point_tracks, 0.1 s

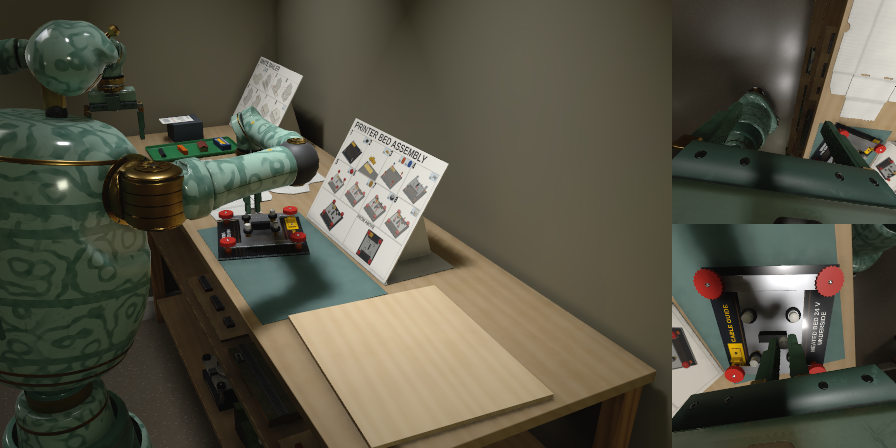R -207 -41 1619, -2 91 40, -93 14 -35, 13. L -557 -223 1662, -1 91 41, 94 -13 32, 110. Base. Camera 720, 1 -91 -41
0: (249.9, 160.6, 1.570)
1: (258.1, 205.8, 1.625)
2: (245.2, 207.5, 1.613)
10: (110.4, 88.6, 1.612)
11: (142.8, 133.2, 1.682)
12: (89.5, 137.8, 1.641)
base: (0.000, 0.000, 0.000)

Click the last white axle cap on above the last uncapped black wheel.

0: (244.7, 157.3, 1.604)
1: (250.8, 201.9, 1.657)
2: (243.1, 203.0, 1.650)
10: (110.2, 88.5, 1.612)
11: (142.7, 133.2, 1.682)
12: (89.4, 137.8, 1.641)
